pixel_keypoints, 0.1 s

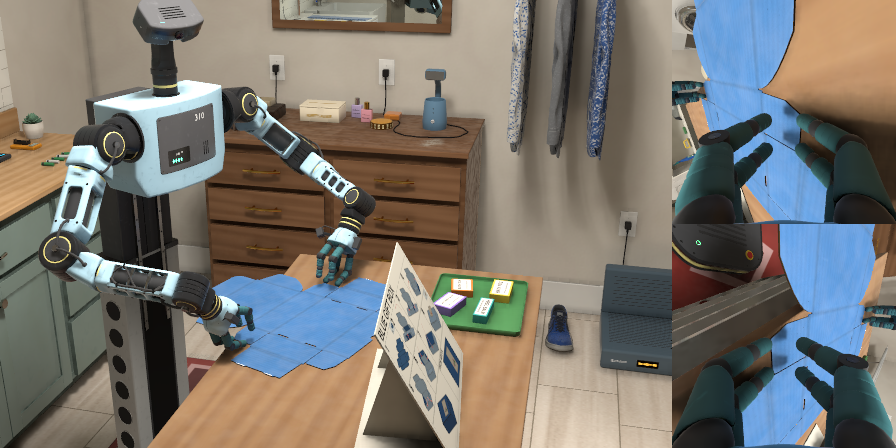R -221 250 2026, 38 49 78, 41 -85 33, 24, tips 19 -20 131, 19 20 131, -19 20 131, -19 -19 131. L -18 139 2304, -37 90 -25, 42 40 81, 25, tips 19 20 131, 19 -20 131, -19 -20 131, -19 21 131. Base. Camera 1842, -1 -93 -36

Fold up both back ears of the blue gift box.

R380625504401673503411644504t500499500i500500500m500500500r500499501 L507517497493583496488575499t500500500i500500500m500500500r500500500 B500500500
